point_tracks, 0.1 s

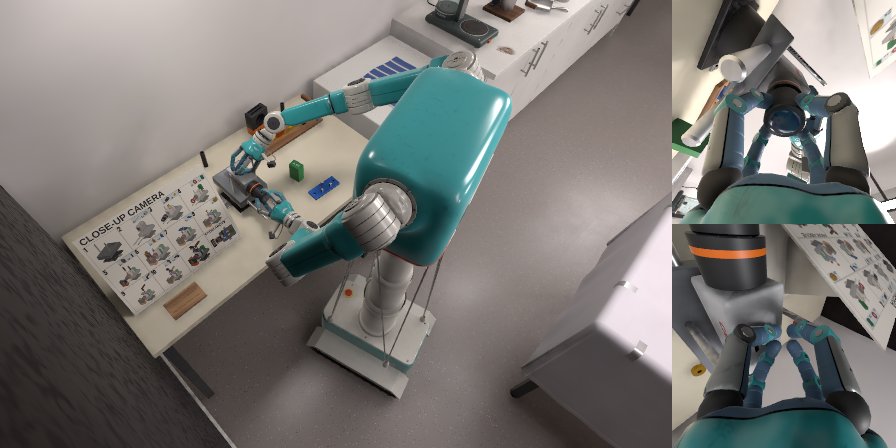R -337 -184 1427, -65 70 29, -74 -50 -46, 13, tips 0 -13 123, 13 0 123, 0 14 123, -14 0 123. L -248 -93 1431, -73 -58 36, -68 54 -49, 36, tips 0 25 122, 24 0 122, 0 -24 122, -25 0 122. Base. Camera 2064, 4 -56 -83
0: (257.6, 142.8, 1.391)
1: (240.8, 171.9, 1.434)
2: (232.6, 166.5, 1.419)
3: (0.000, -0.013, 0.123)
4: (0.013, 0.000, 0.123)
5: (0.000, 0.014, 0.123)
6: (-0.014, 0.000, 0.123)
10: (286.8, 216.0, 1.387)
11: (256.5, 200.1, 1.417)
12: (269.1, 191.7, 1.445)
13: (0.000, 0.025, 0.122)
14: (0.024, 0.000, 0.122)
15: (0.000, -0.024, 0.122)
16: (-0.025, 0.000, 0.122)
base: (0.000, 0.000, 0.000)

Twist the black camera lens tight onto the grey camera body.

0: (258.1, 144.1, 1.396)
1: (243.3, 174.4, 1.442)
2: (231.4, 166.7, 1.420)
3: (0.000, -0.028, 0.128)
4: (0.013, 0.000, 0.124)
10: (285.9, 215.8, 1.388)
11: (257.5, 197.3, 1.416)
12: (266.5, 193.8, 1.446)
13: (0.000, 0.003, 0.112)
14: (-0.006, -0.003, 0.105)
15: (-0.003, 0.008, 0.103)
16: (0.007, -0.003, 0.103)
